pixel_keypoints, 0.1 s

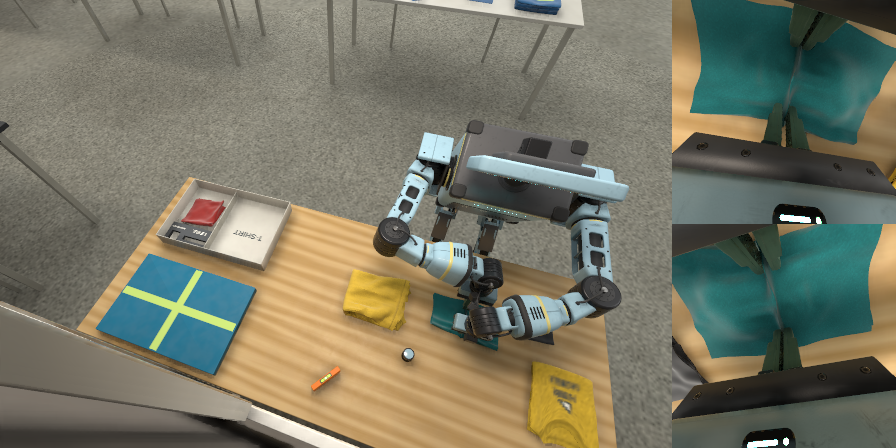R 451 281 1141, -2 65 76, -95 -26 20, 2. L 421 353 1096, 7 42 91, 94 27 -19, 7. Base. Camera 1136, -2 -54 -84

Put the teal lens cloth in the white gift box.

R640594502630621503627620501 L637651502628660503623657501 B500500500
